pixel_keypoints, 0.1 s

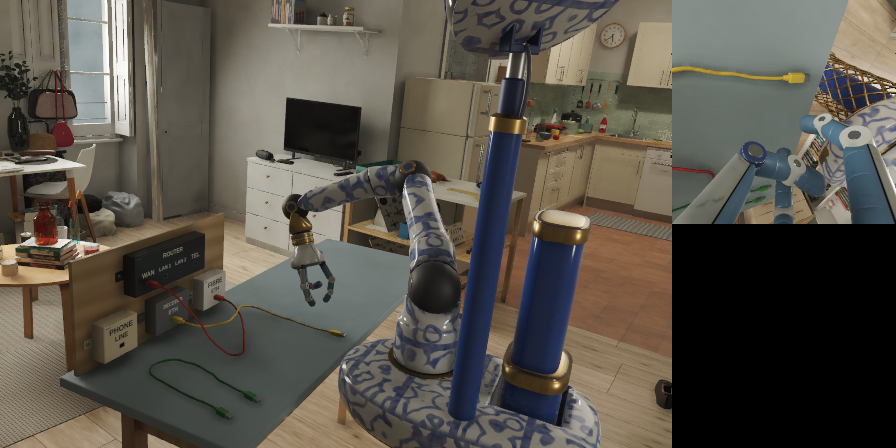R -54 200 1508, 21 97 -7, 63 -19 -75, 38, tips 0 28 102, 23 13 147, -23 13 147. Base. Camera 710, 8 -96 -27

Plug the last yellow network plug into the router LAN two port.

R476559502481624504495621514t500500500i500500500m501500500 B500500500
